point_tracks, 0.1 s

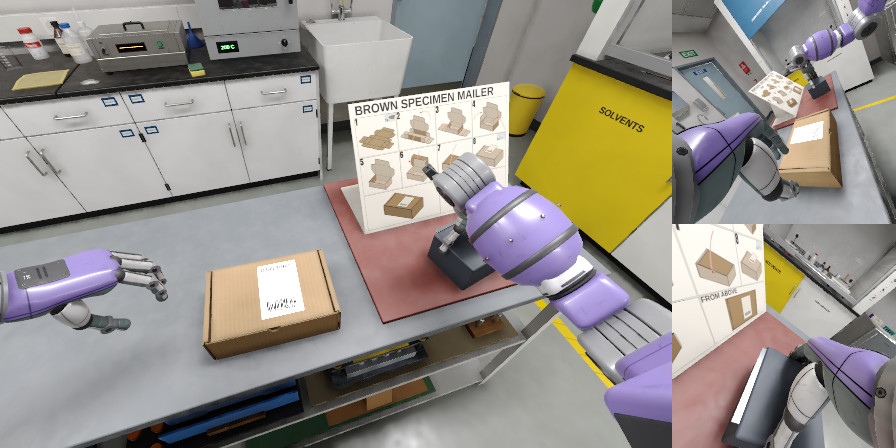R 288 36 642, -2 70 71, 94 -24 26, 96, tips 12 -24 117, 20 109 122, 3 111 122, -13 113 118. L -275 117 418, 19 54 82, -69 67 -29, 42, tips 15 -19 125, 21 -75 126, 4 -75 126, -12 -76 122. Base. Head -17 46. Camera 560, 0 -70 -72
0: (490.8, 196.9, 0.556)
1: (446.5, 246.7, 0.627)
2: (490.9, 232.9, 0.657)
3: (0.012, -0.024, 0.117)
4: (0.020, 0.109, 0.122)
5: (0.003, 0.111, 0.122)
6: (-0.013, 0.113, 0.118)
10: (56.7, 271.1, 0.320)
11: (118.4, 323.4, 0.409)
12: (157.2, 290.3, 0.427)
13: (0.015, -0.019, 0.125)
14: (0.021, -0.075, 0.126)
15: (0.004, -0.075, 0.126)
16: (-0.012, -0.076, 0.122)
base: (0.000, 0.000, 0.000)
head: (-0.301, 0.800)

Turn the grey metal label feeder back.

0: (490.2, 197.0, 0.559)
1: (443.9, 242.6, 0.638)
2: (494.1, 236.1, 0.652)
3: (0.026, -0.004, 0.123)
4: (0.018, 0.087, 0.127)
5: (0.004, 0.102, 0.124)
6: (-0.019, 0.097, 0.123)
10: (57.8, 270.5, 0.320)
11: (119.1, 322.9, 0.410)
12: (157.8, 289.9, 0.427)
14: (0.021, -0.076, 0.126)
15: (0.004, -0.076, 0.126)
16: (-0.013, -0.076, 0.122)
head: (-0.300, 0.800)
